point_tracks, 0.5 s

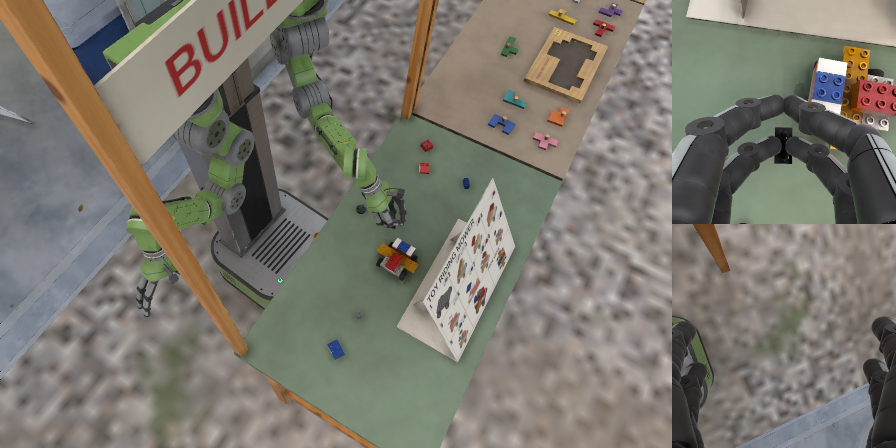R -445 187 1319, -1 76 65, -73 44 -52, 126, tips 18 -74 147, 18 74 147, -18 74 147, -18 -74 147. L 179 -11 1471, 51 60 61, -42 80 -44, 0, tips 18 6 146, 18 -7 146, -18 -9 146, -18 9 147. Base. Camera 1387, 0 -48 -87
0: (158.4, 261.2, 1.241)
1: (192.6, 279.4, 1.357)
2: (142.8, 307.4, 1.281)
3: (0.018, -0.074, 0.147)
4: (0.018, 0.074, 0.147)
5: (-0.018, 0.074, 0.147)
6: (-0.018, -0.074, 0.147)
10: (376.8, 193.7, 1.397)
11: (394.0, 222.1, 1.467)
12: (396.4, 216.8, 1.475)
13: (0.018, 0.006, 0.146)
14: (0.018, -0.007, 0.146)
15: (-0.018, -0.009, 0.146)
16: (-0.018, 0.009, 0.147)
base: (0.000, 0.000, 0.000)

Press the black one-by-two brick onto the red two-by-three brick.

0: (158.5, 261.6, 1.241)
1: (192.7, 279.8, 1.357)
2: (142.9, 307.8, 1.281)
10: (383.9, 217.6, 1.343)
11: (399.3, 248.8, 1.408)
12: (402.8, 243.5, 1.416)
13: (0.018, 0.004, 0.145)
14: (0.018, -0.003, 0.145)
15: (-0.018, -0.004, 0.144)
16: (-0.018, 0.004, 0.144)
